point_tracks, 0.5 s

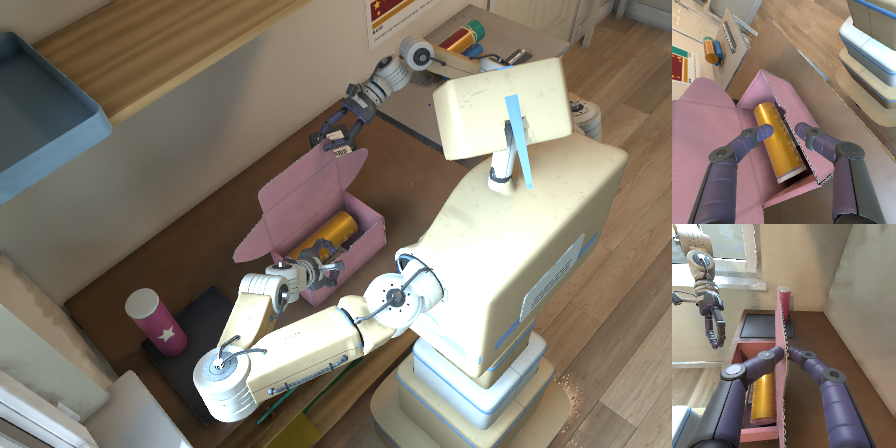R -23 -193 1342, -69 73 0, -63 -59 50, 0, tips 0 -7 147, 0 9 147. L -5 81 1309, 43 -15 89, 26 96 4, 24, tips 0 21 146, 0 -20 146. Base. Camera 1259, -12 -61 -79
0: (359.8, 106.5, 1.341)
1: (328.2, 144.9, 1.337)
2: (323.0, 140.6, 1.347)
3: (0.000, -0.007, 0.147)
4: (0.000, 0.009, 0.147)
10: (308.8, 269.0, 1.202)
11: (335.2, 266.4, 1.310)
12: (330.3, 248.4, 1.308)
13: (0.000, 0.021, 0.146)
14: (0.000, -0.020, 0.146)
base: (0.000, 0.000, 0.000)

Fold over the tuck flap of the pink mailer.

0: (359.7, 107.0, 1.341)
1: (328.1, 145.4, 1.336)
2: (322.9, 141.0, 1.346)
3: (0.000, 0.021, 0.127)
4: (0.000, -0.033, 0.116)
10: (309.2, 268.6, 1.202)
11: (335.8, 266.8, 1.310)
12: (330.5, 247.5, 1.308)
13: (0.000, 0.022, 0.146)
14: (0.000, -0.022, 0.147)
